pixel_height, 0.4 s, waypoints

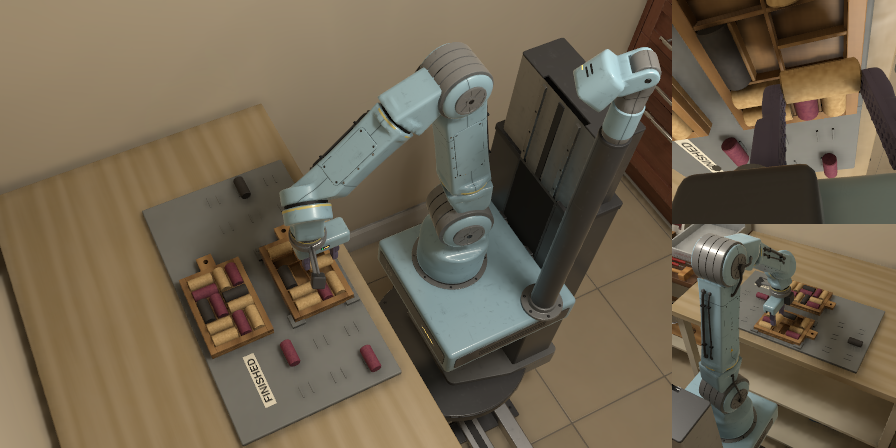R -48 1330 812, 0 100 1, 90 0 43, 47. Camera 1408, 0 83 56, 100 0 0

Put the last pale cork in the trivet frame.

R308264069500500500491
